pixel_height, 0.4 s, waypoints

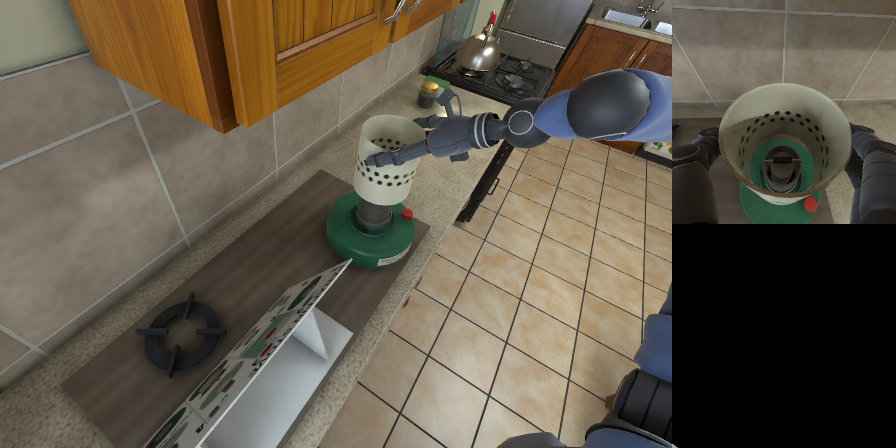R 164 410 599, -63 58 52, 65 1 76, 134, tips 0 -77 178, 15 79 179, -15 79 179. Camera 739, 6 75 66, 100 -8 0

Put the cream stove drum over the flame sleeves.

R386173247501498501486t500513502i500491502m500491502
